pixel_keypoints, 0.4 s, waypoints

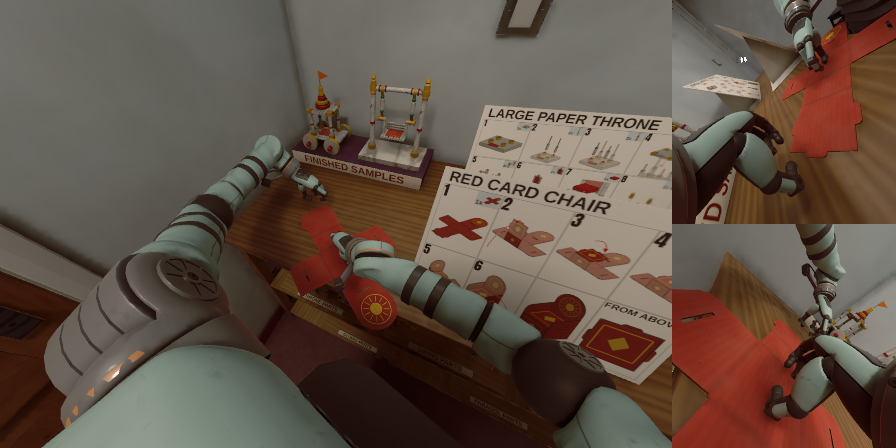R 12 79 651, -3 44 90, -47 -79 38, 18, tips 13 18 90, 14 61 92, 5 37 62. L -61 -75 759, 26 65 71, -90 -10 43, 18, tips 14 -18 90, 14 -61 92, 5 -37 62. Base. Head 39 44. Camera 558, -10 -63 -77

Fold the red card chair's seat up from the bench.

R507517512508552509500531513t501500501i500500500m500500500 L468429512476471509484472515t500500500i500500500m501500500 B500500500
